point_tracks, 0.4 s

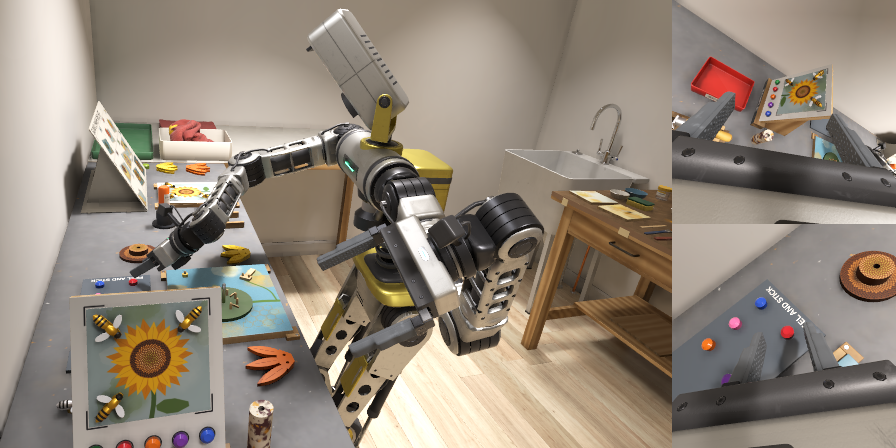R -453 100 1156, -82 46 34, 17 -37 91, 46. L 9 91 577, -90 42 5, -31 -74 59, 110. Base. Camera 660, 12 -91 -39
0: (178.4, 243.1, 1.115)
1: (134.2, 272.2, 1.126)
2: (149.0, 259.7, 1.186)
10: (436.5, 257.6, 0.570)
11: (325.9, 256.9, 0.615)
12: (361.8, 350.3, 0.538)
base: (0.000, 0.000, 0.000)

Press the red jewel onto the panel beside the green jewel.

0: (171.5, 249.1, 1.126)
1: (128.9, 276.9, 1.141)
2: (141.6, 266.2, 1.192)
10: (436.5, 257.5, 0.571)
11: (325.9, 256.8, 0.615)
12: (361.7, 350.1, 0.539)
